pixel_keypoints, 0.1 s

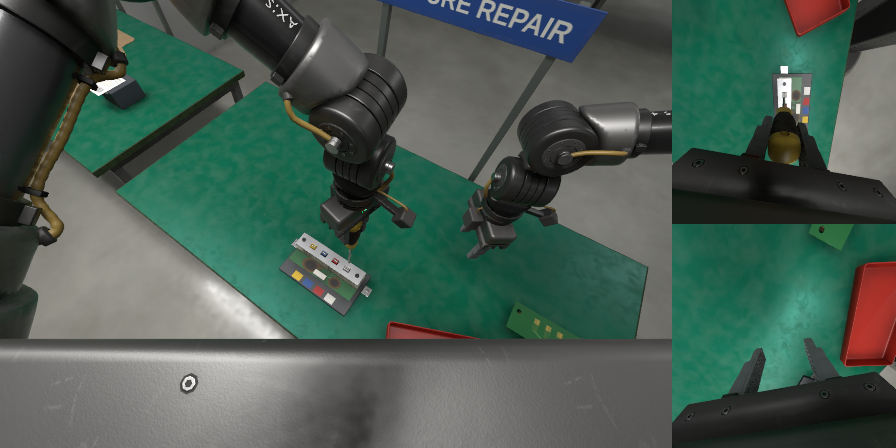R 298 37 631, 0 50 87, 0 87 -50, 55. L 31 14 546, 0 50 87, -76 56 -32, 33. Base. Head 0 60. Camera 1528, 0 -50 -87

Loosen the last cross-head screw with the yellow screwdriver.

R658480499 L528462487517518503527514477 B500500500
